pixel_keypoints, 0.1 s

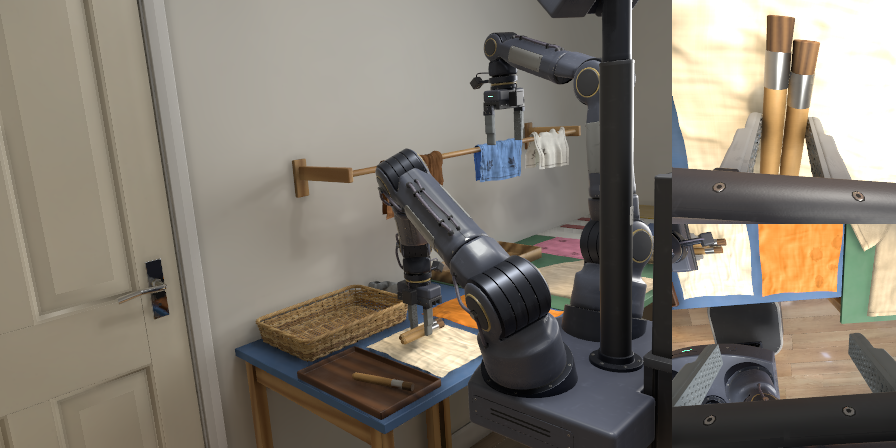R 430 -219 1467, 9 98 20, 75 -20 63, 110. L 220 269 1489, 9 98 19, 63 9 -77, 38. Base. Camera 631, -9 -98 -20

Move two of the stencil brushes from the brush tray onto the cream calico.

R665298500 L586591506596661508581654504 B500500500
